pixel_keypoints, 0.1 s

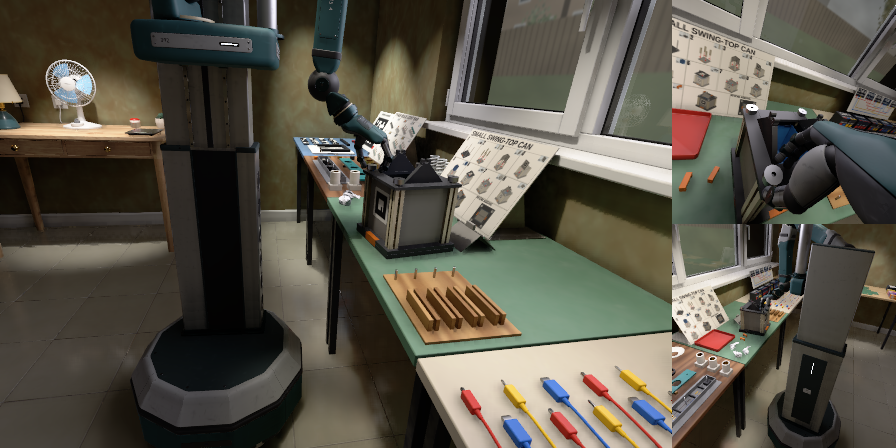R 97 -156 938, 9 79 60, 90 19 -39, 35, tips 16 21 124, 24 70 125, 7 73 124. Base. Camera 1095, 5 -93 -36

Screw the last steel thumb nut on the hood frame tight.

R537343523524411498547412509t500500500i500502500m500502502 B500500500
